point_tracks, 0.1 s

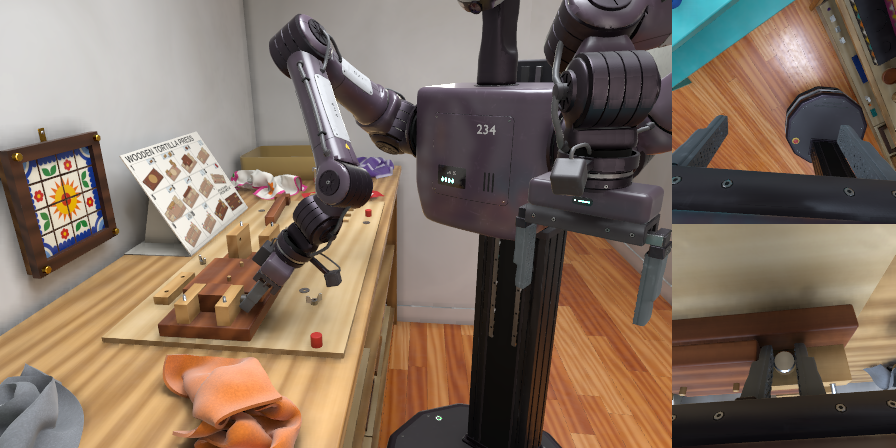R -157 140 864, -61 71 36, -17 32 -93, 21. L 259 73 505, 4 95 32, -69 -21 70, 110. Base. Camera 1279, -4 -95 -32
0: (286.8, 254.3, 0.822)
1: (253.0, 294.2, 0.883)
2: (245.5, 304.8, 0.846)
10: (592.6, 181.6, 0.466)
11: (519.2, 273.8, 0.550)
12: (647.3, 311.7, 0.460)
base: (0.000, 0.000, 0.000)

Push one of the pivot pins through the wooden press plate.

0: (287.0, 254.2, 0.822)
1: (254.4, 292.1, 0.891)
2: (244.1, 306.7, 0.838)
10: (592.4, 181.5, 0.466)
11: (519.0, 273.7, 0.550)
12: (647.1, 311.6, 0.460)
